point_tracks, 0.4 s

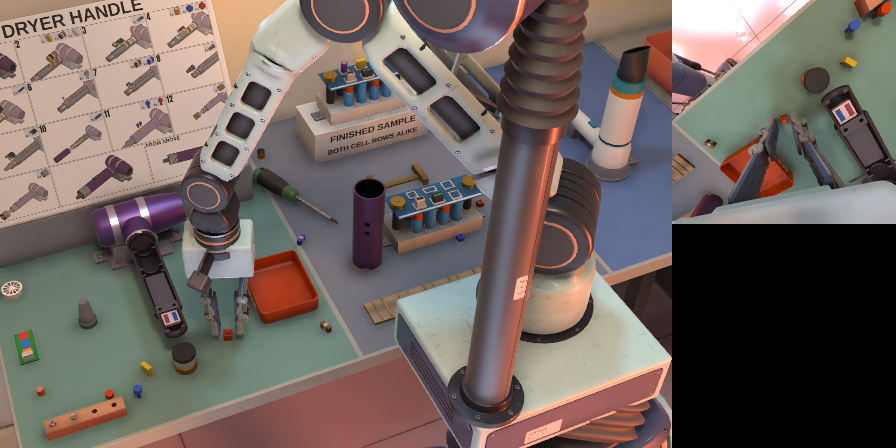R -163 145 1433, 0 73 69, -100 2 -3, 23. Base. Camera 1125, 0 -73 -68
0: (220.0, 263.7, 1.350)
1: (240.7, 319.0, 1.433)
2: (211.9, 319.7, 1.432)
base: (0.000, 0.000, 0.000)

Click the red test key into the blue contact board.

0: (220.4, 270.3, 1.357)
1: (241.6, 324.7, 1.441)
2: (211.5, 325.4, 1.440)
